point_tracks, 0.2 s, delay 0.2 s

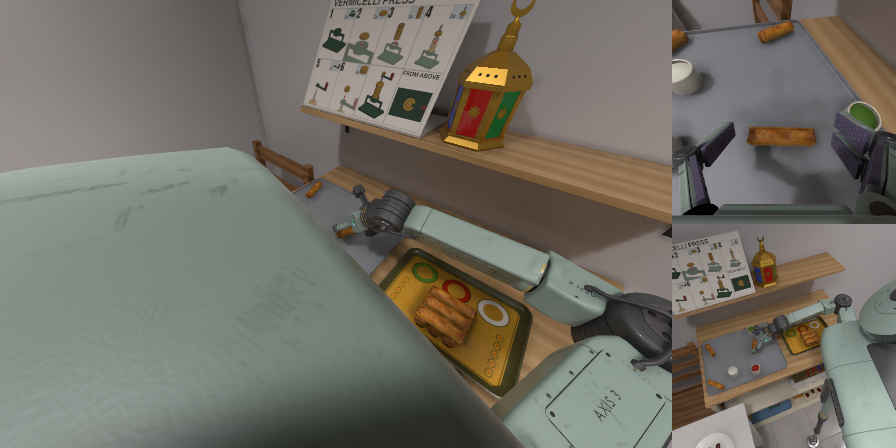R 49 -9 688, -27 6 96, 89 -36 27, 114. Base. Head 58 42. Camera 516, 0 -74 -67
0: (366.9, 216.6, 0.573)
1: (331.5, 228.0, 0.670)
2: (369.6, 212.4, 0.706)
base: (0.000, 0.000, 0.000)
head: (1.014, 0.740)

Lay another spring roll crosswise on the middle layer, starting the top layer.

0: (366.0, 221.9, 0.590)
1: (331.5, 232.4, 0.687)
2: (368.7, 216.9, 0.724)
